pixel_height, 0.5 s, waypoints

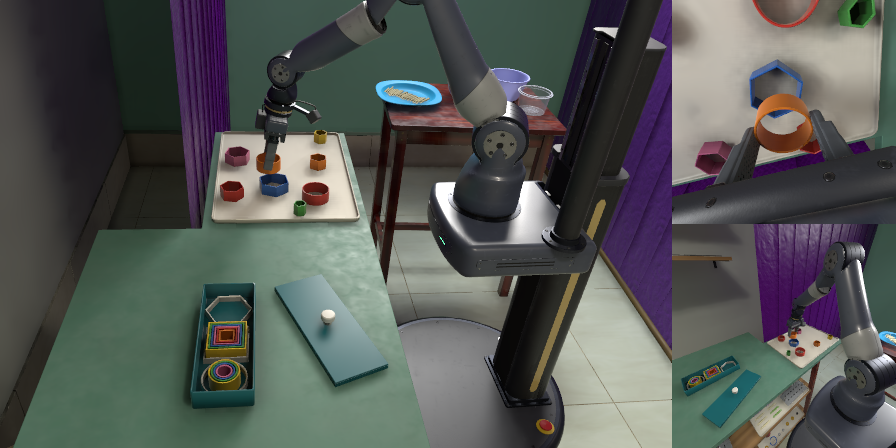R -121 659 1246, -18 98 -1, 9 1 -100, 57. Base. Camera 754, 3 56 83, 100 -6 0

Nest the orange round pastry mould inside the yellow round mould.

R256199095499499500492 B500500500
